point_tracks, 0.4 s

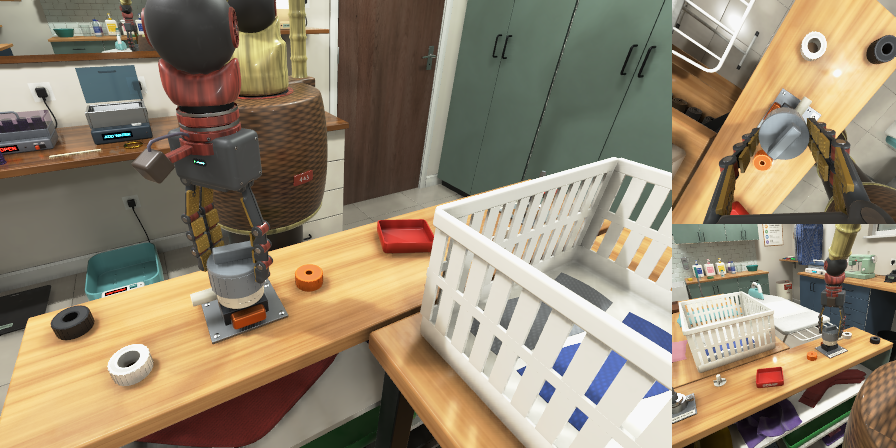R -137 49 483, 0 86 52, -90 -22 37, 73. Camera 391, 1 -85 -52
0: (219.6, 178.0, 0.421)
1: (262.7, 268.3, 0.466)
2: (208.3, 250.5, 0.500)

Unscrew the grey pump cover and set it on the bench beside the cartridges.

0: (219.6, 175.2, 0.418)
1: (263.9, 259.6, 0.476)
2: (204.9, 253.8, 0.486)
